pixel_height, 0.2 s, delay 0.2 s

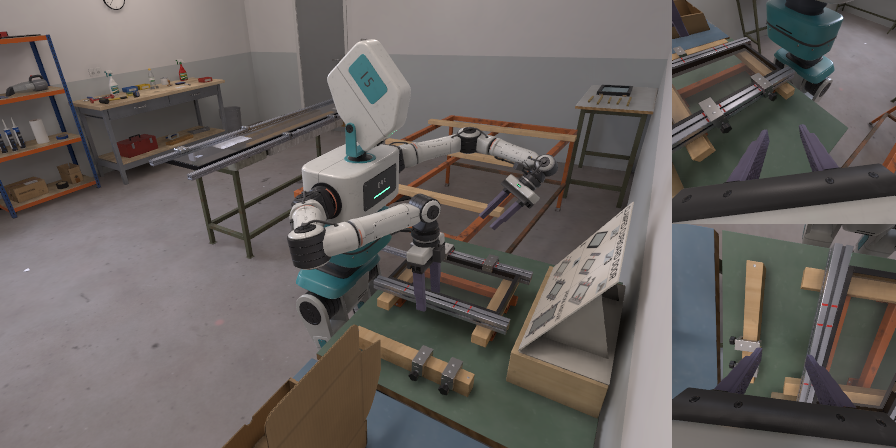R 209 710 908, 8 100 -5, 58 -1 82, 80. L 500 710 1321, -68 73 -8, -29 -17 94, 56. Base. Camera 880, -3 47 88, 100 5 0

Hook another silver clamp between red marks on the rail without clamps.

R420327139494500493500 L488219170500500500500 B500500500
